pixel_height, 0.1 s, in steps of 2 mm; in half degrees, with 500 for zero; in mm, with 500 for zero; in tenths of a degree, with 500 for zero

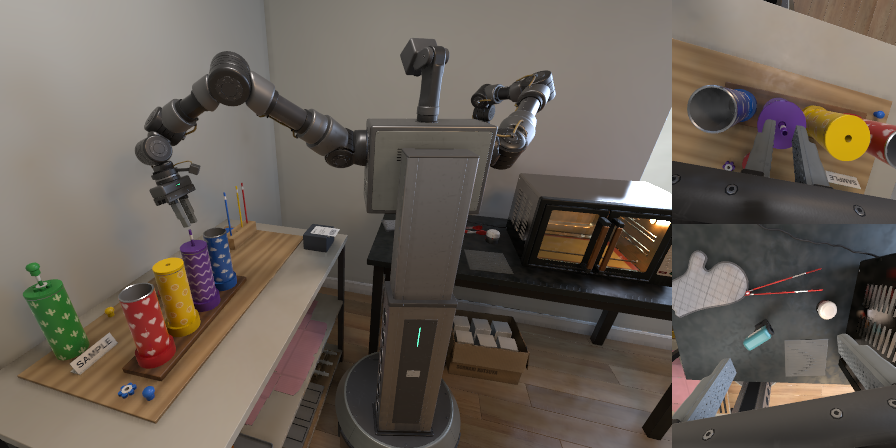R 673 347 1490, 0 100 0, 100 0 -2, 110. L -424 372 812, 29 95 -8, -23 -1 -97, 20. Base. Camera 1532, 0 43 90, 100 0 0

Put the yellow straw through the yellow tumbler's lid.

R474157592 L192213583501508500508 B500500500
